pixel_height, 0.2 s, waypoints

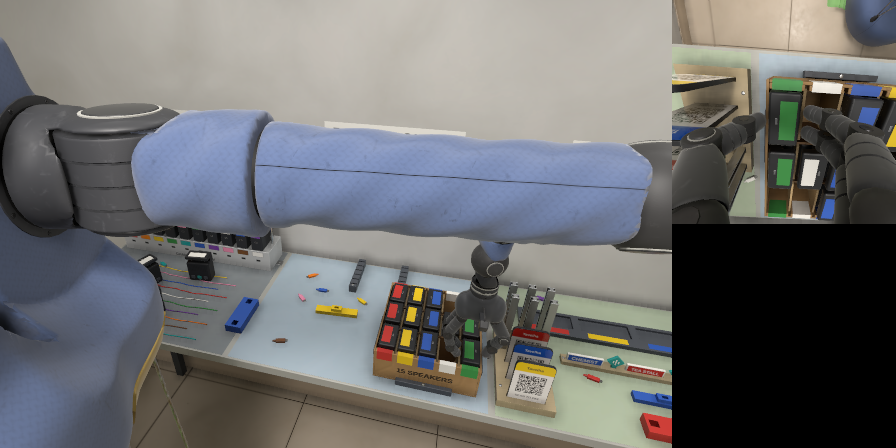R 323 812 757, 0 100 -1, -96 0 26, 47, tips 0 -35 176, 15 35 178, -15 35 178. Base. Camera 923, -1 51 86, 100 1 0

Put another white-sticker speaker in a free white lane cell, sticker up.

R471345117500499500502t500498500i500501500m500501500
